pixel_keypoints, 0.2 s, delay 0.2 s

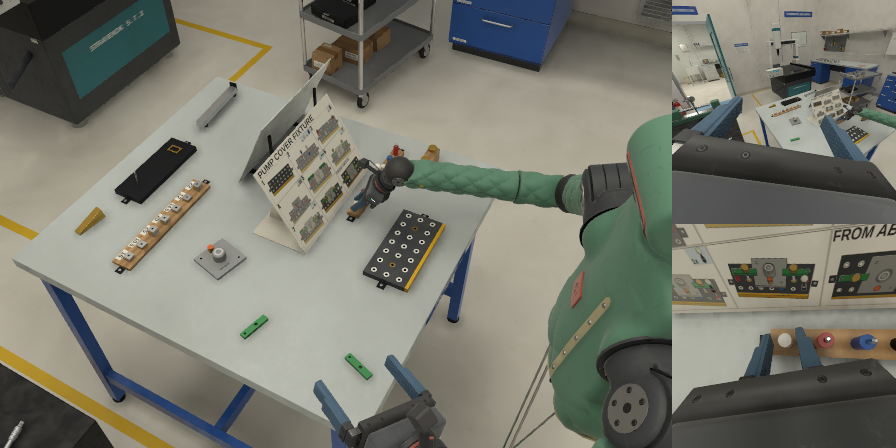R 65 -65 2023, -57 42 71, 28 -71 65, 32. L 31 211 887, -53 -57 64, 83 -17 53, 110. Base. Camera 1491, -3 -67 -74

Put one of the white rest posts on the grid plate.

R543441500519471506521464495 L573830500558707500482750500 B500500500
